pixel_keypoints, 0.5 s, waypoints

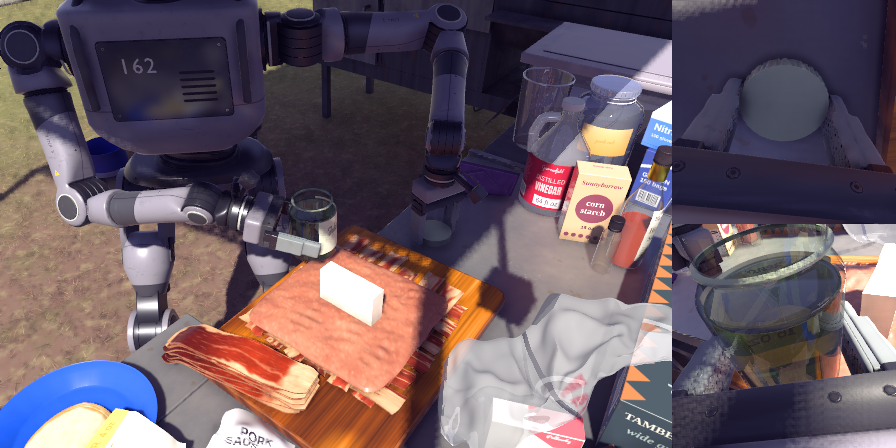R -33 15 959, 97 25 2, -14 59 -80, 85. L 197 13 1095, 0 80 60, -87 30 -39, 70. Camera 678, 0 -80 -59

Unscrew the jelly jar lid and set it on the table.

R415485499484487495475534503 L602436503575522500615499505
